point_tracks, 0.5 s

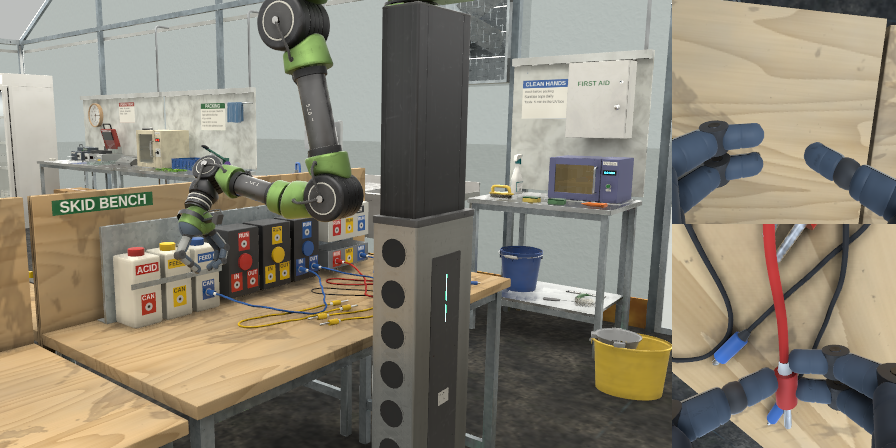R 394 176 2140, 6 96 26, -40 -22 89, 7, tips 0 -12 126, 12 11 130, -12 14 130. L -302 110 1477, 19 98 -2, -65 12 -75, 27, tips 0 23 130, 12 -22 131, -12 -21 131. Base. Camera 546, 0 -99 -16
0: (451.7, 241.3, 2.108)
1: (454.5, 276.5, 2.128)
2: (449.9, 274.2, 2.152)
3: (0.000, -0.012, 0.126)
4: (0.012, 0.011, 0.130)
5: (-0.012, 0.014, 0.130)
10: (195.1, 219.7, 1.480)
11: (196.7, 272.2, 1.460)
12: (213.0, 268.7, 1.495)
13: (0.000, 0.023, 0.130)
14: (0.012, -0.022, 0.131)
15: (-0.012, -0.021, 0.131)
base: (0.000, 0.000, 0.000)

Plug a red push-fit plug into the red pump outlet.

0: (435.1, 212.2, 2.066)
1: (437.3, 248.2, 2.089)
2: (432.7, 247.0, 2.104)
3: (0.000, 0.001, 0.119)
4: (0.012, 0.000, 0.124)
5: (-0.012, 0.001, 0.124)
10: (194.8, 219.9, 1.479)
11: (196.4, 272.4, 1.459)
12: (212.8, 268.9, 1.494)
14: (0.012, -0.022, 0.130)
